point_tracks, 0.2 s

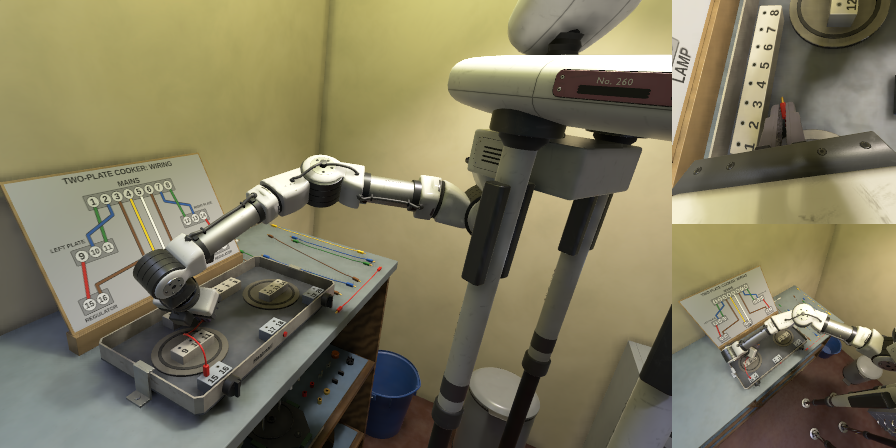R -285 197 827, 2 51 86, 98 14 -11, 8. Base. Camera 539, 9 -93 -35
0: (182.6, 294.9, 0.724)
1: (196.8, 313.4, 0.828)
2: (208.9, 315.5, 0.825)
base: (0.000, 0.000, 0.000)

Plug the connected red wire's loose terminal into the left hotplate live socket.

0: (182.9, 292.3, 0.722)
1: (198.3, 311.8, 0.826)
2: (207.3, 313.3, 0.823)
